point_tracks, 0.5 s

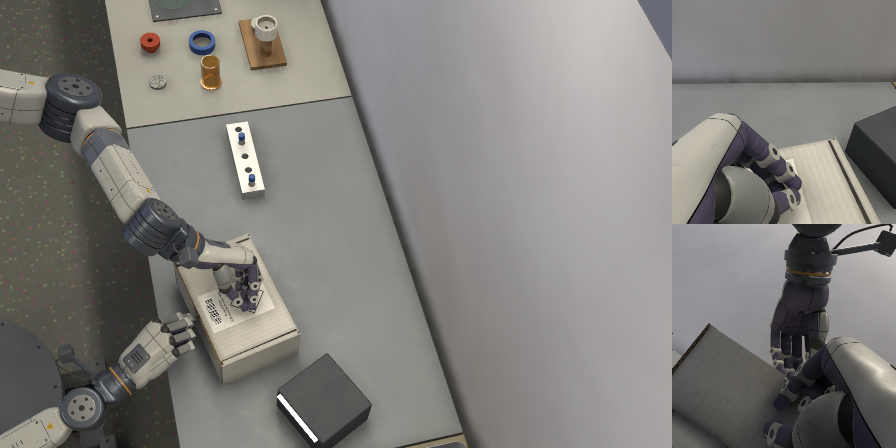R -257 178 1572, 60 -20 77, 44 -72 -53, 3, tips 15 33 124, 16 59 125, 6 44 74, -10 40 66, -21 39 60. L -152 134 1540, 23 86 46, -85 40 -33, 0, tips 15 -41 124, 21 -51 126, 4 -50 125, -12 -50 121, -28 -53 109. Camera 1503, 8 -52 -85
0: (133.7, 346.6, 1.480)
1: (184.7, 329.7, 1.579)
2: (189.5, 320.7, 1.566)
3: (0.015, 0.033, 0.124)
4: (0.016, 0.059, 0.125)
5: (0.006, 0.044, 0.074)
6: (-0.010, 0.040, 0.066)
7: (-0.021, 0.039, 0.060)
10: (225.9, 242.0, 1.485)
11: (240.8, 304.3, 1.537)
12: (251.2, 299.3, 1.543)
13: (0.015, -0.041, 0.124)
14: (0.021, -0.051, 0.126)
15: (0.004, -0.050, 0.125)
16: (-0.012, -0.050, 0.121)
17: (-0.028, -0.053, 0.109)

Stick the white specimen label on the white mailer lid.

0: (134.3, 346.6, 1.480)
1: (185.2, 330.0, 1.579)
2: (190.1, 320.8, 1.566)
4: (0.015, 0.061, 0.126)
10: (202.5, 251.0, 1.477)
11: (218.0, 313.4, 1.528)
12: (228.5, 308.3, 1.535)
13: (0.015, -0.045, 0.123)
14: (0.021, -0.048, 0.125)
16: (-0.012, -0.052, 0.122)
17: (-0.028, -0.052, 0.109)
